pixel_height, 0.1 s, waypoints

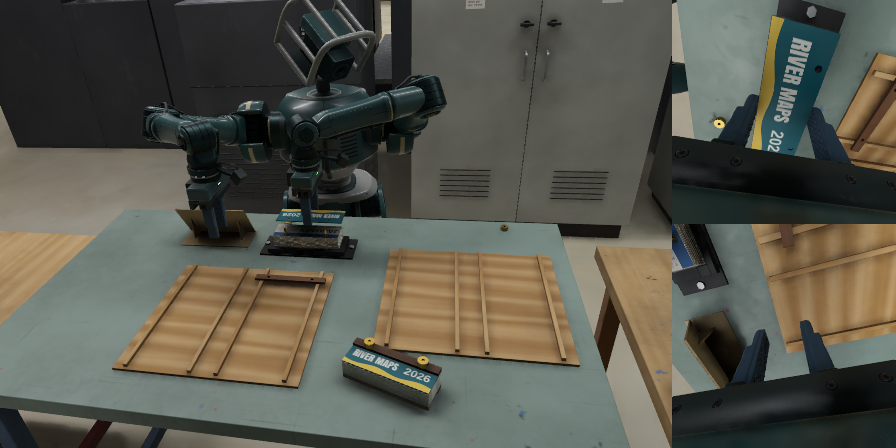R -302 567 975, 0 100 -1, -19 -1 -98, 36. L -104 604 1075, -1 100 -1, -19 -1 -98, 55. Base. Camera 696, -4 51 86, 100 7 0

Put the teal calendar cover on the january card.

R217226128500500500500 L310213091500499501493 B490491506
